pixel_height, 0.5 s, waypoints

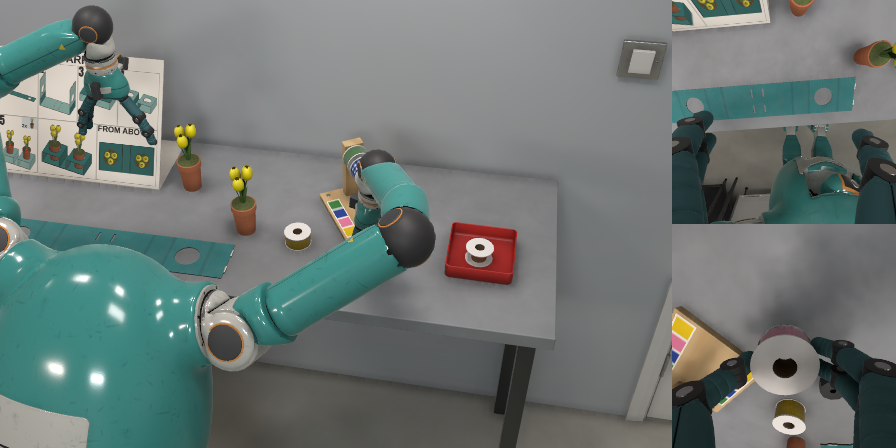R 38 1208 1302, -7 98 19, -42 14 -90, 49, tips 0 -33 145, 12 33 146, -12 33 146. L -457 983 1397, 0 100 0, 95 0 -32, 126, tips 0 75 145, 12 -74 147, -12 -74 147. Base. Camera 1272, -1 66 75, 100 2 0

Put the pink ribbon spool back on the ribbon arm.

R374233093548500518486t500515497i500488498m500487498 L117131289 B500500500
